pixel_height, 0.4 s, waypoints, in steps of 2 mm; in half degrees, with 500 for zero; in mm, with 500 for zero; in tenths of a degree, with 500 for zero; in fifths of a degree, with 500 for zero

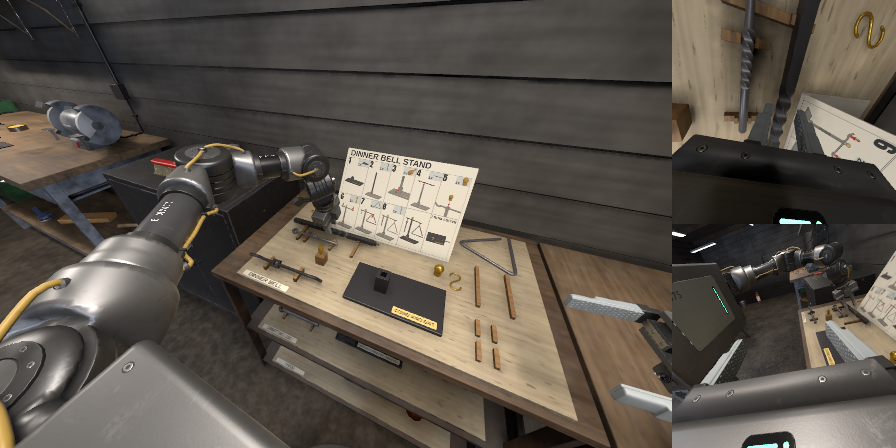R 331 289 130, -93 7 35, 35 4 93, 110. L -18 499 624, 14 94 31, 40 -34 85, 31. Base. Head 27 38. Camera 1340, 0 62 79, 100 0 0

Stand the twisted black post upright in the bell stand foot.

R600341525 L331230407500499499501 B500500500
